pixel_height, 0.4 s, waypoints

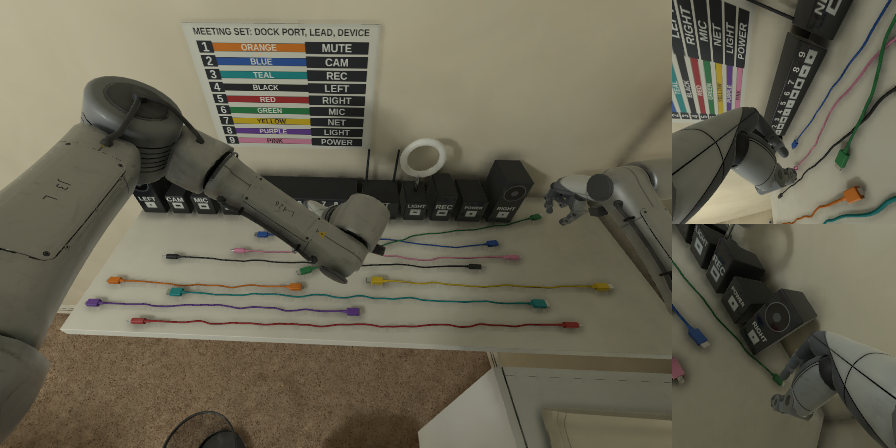R 564 544 537, 20 98 7, -31 -1 95, 14, tips 15 29 134, 16 72 135, 7 48 80, -11 43 72. L -89 527 435, -64 76 -7, 12 1 -99, 9, tips 16 -33 134, 17 -69 135, 7 -47 80, -10 -43 72. Base. Head 0 47. Camera 632, 0 73 68, 100 0 0

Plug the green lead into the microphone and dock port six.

R549210065499503501499t500500500i500500500m500500500r500500500 L308253066500476500501t500500500i500499500m500500500r500500500 B500500500 E500500
